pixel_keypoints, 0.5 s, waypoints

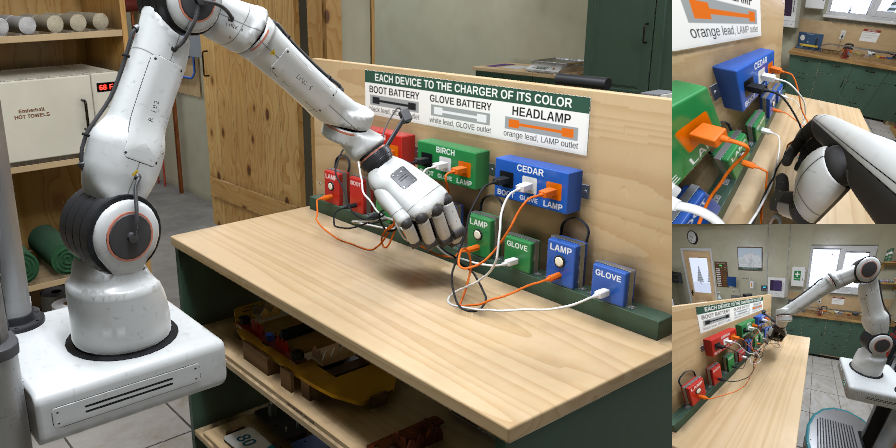R 203 34 1511, 36 75 56, 55 32 -78, 5, tips 25 48 155, 25 86 157, 9 61 105, -14 57 94, -30 55 85. Base. Camera 570, -2 -95 -30

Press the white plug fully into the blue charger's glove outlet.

R568404468585478468591483471t501505499i501494499m500500499r500500499l500500499 B500500500
